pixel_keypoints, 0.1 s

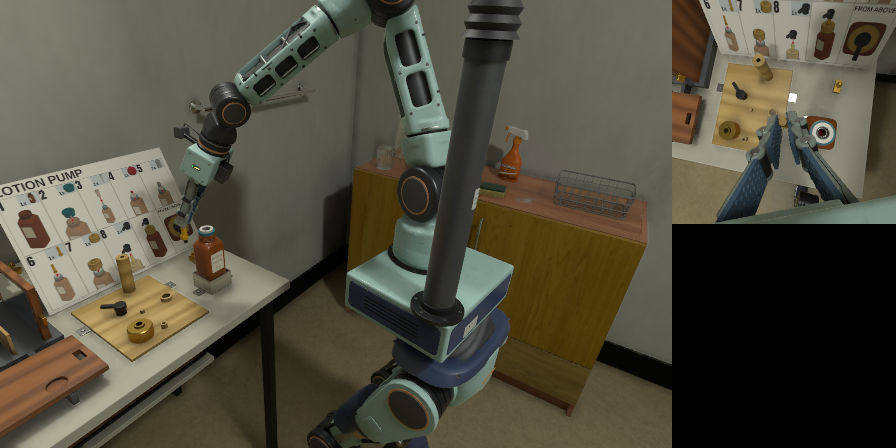R -333 -17 907, -48 74 47, 20 -43 88, 11. Camera 622, 4 -89 -45

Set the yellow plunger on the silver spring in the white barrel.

R385400506364469512369463505
